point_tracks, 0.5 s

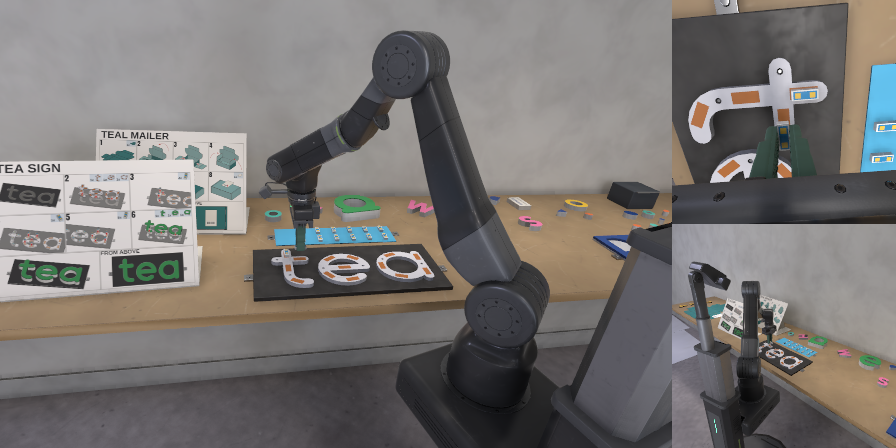R -92 52 1063, -6 90 44, -19 -44 88, 11. Base. Camera 586, 6 -90 -44
0: (300.3, 200.2, 1.010)
1: (299.9, 246.0, 1.050)
2: (298.5, 240.2, 1.077)
base: (0.000, 0.000, 0.000)

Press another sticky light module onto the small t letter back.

0: (300.0, 209.0, 1.022)
1: (299.3, 253.1, 1.066)
2: (298.5, 249.2, 1.083)
